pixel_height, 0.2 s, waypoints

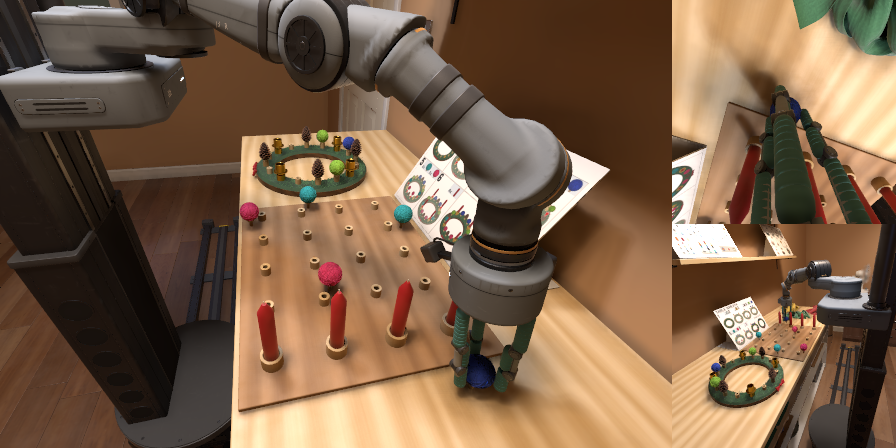R 212 412 250, 13 99 -9, -19 -6 -98, 44. Base. Camera 457, 2 56 83, 100 -3 0

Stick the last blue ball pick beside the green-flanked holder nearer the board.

R477368045500500500495 B500500500
